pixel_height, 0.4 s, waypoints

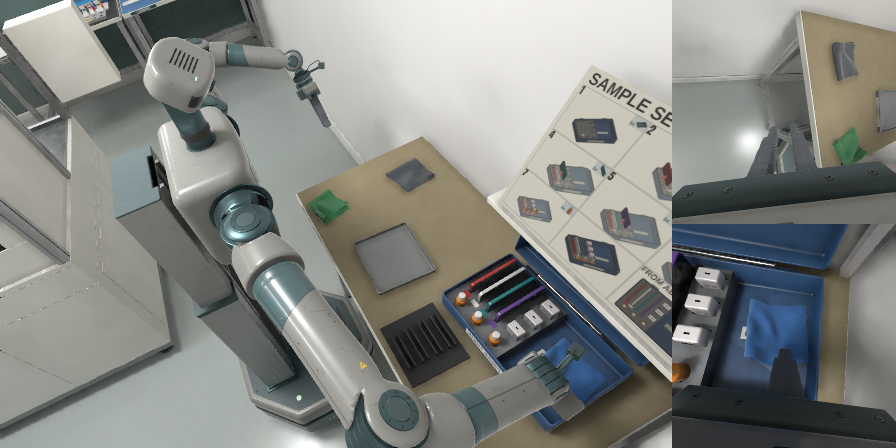R 331 1038 287, 38 90 19, 46 0 -89, 0. L -214 961 1296, 30 90 -33, 37 -43 -83, 23. Base. Camera 1078, -14 77 63, 98 18 0

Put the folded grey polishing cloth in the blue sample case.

R555368096501500500515 L325122117500500500500
